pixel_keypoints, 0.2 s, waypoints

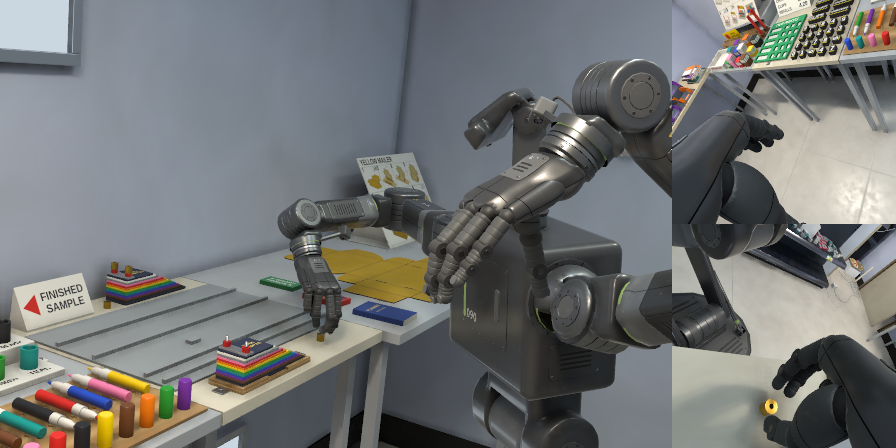R -29 202 1688, -10 98 19, 50 21 -84, 26, tips 15 27 124, 23 67 125, 6 68 125, -10 40 66, -21 39 59. L 150 61 821, -10 98 19, 95 3 32, 96, tips 15 12 123, 21 -106 124, 4 -106 125, -13 -107 122, -28 -104 102. Base. Camera 556, 10 -98 -19

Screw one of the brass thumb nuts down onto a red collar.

R489571502478652503490663500t500500500i500500500m500500500r500500500l500500500 L666412500 B500500500
